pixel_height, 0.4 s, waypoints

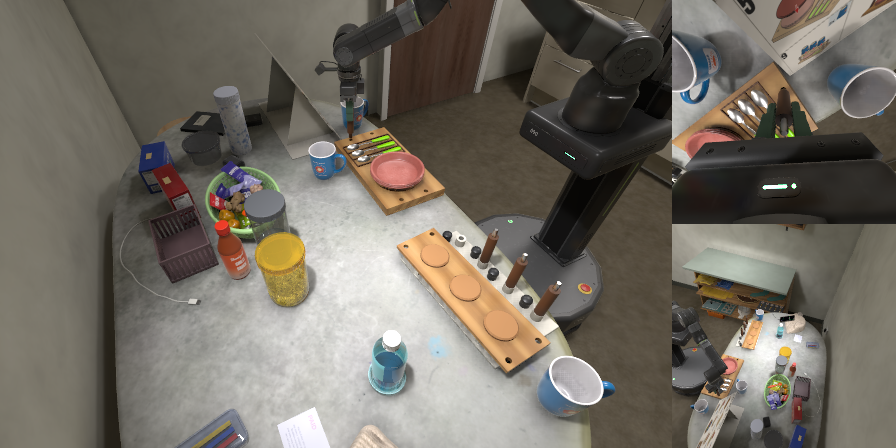R 15 624 1064, 0 100 0, 10 0 100, 21. Base. Camera 748, -4 73 68, 100 5 0

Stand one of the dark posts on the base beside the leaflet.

R349115118500500500479
